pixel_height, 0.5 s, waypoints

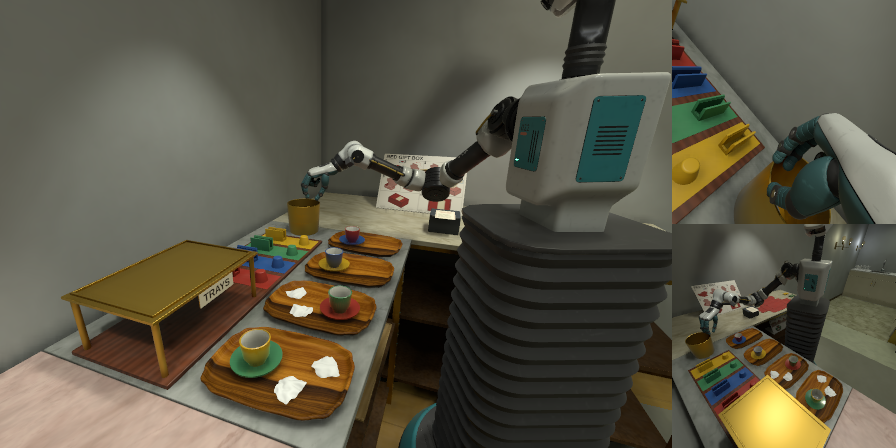R -83 278 1132, -26 96 1, -96 -26 -5, 20, tips 15 29 124, 24 65 125, 6 64 125, -10 40 66, -21 39 60. Base. Camera 445, 1 32 95, 100 -2 0

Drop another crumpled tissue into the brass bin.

R321215113501486474499t500499500i500501500m500500500r500500500l501500499 B500500500
